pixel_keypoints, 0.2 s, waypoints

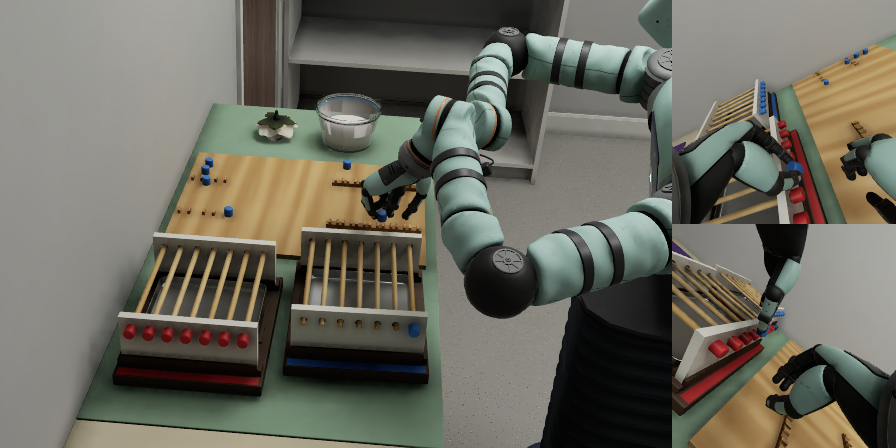R 106 -22 1519, -27 89 37, -96 -22 -16, 14, tips 13 26 105, 20 53 106, 6 53 105. L 72 -18 1436, 3 66 75, 97 -21 15, 5, tips 13 -26 104, 14 -49 105, 6 -38 53. Base. Camera 890, 4 -84 -54

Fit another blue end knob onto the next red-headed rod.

R584399478573503478551495478i500500500m500500500 L546411462552477471540482472t501488497i502511496m500501501 B500500500
